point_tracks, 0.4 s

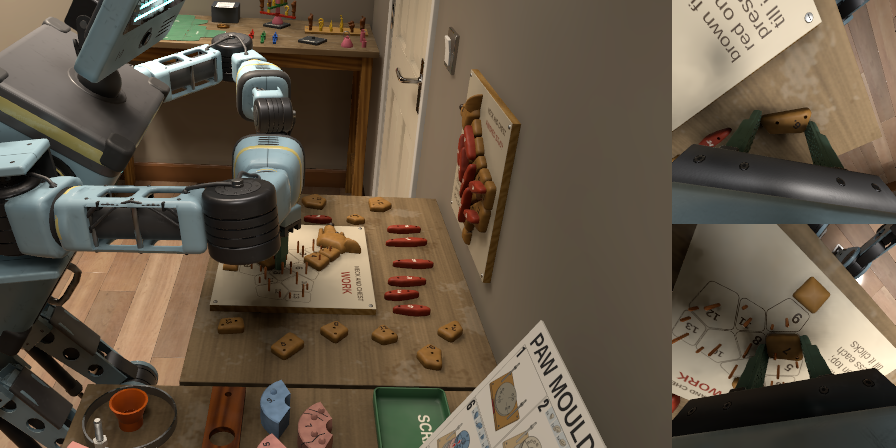R -125 63 1286, -5 88 48, -81 -32 50, 45. L -140 -38 1491, -6 88 47, -72 -36 59, 62. Camera 695, 6 -88 -47
0: (268.6, 199.2, 1.229)
1: (281.5, 262.6, 1.270)
2: (255.2, 250.8, 1.302)
10: (271.3, 154.2, 1.434)
11: (258.2, 199.1, 1.515)
12: (283.2, 212.2, 1.467)

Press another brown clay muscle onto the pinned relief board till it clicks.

0: (269.1, 197.2, 1.227)
1: (279.4, 260.1, 1.270)
2: (257.1, 250.0, 1.297)
10: (272.1, 154.2, 1.435)
11: (260.3, 199.8, 1.512)
12: (282.4, 211.4, 1.470)
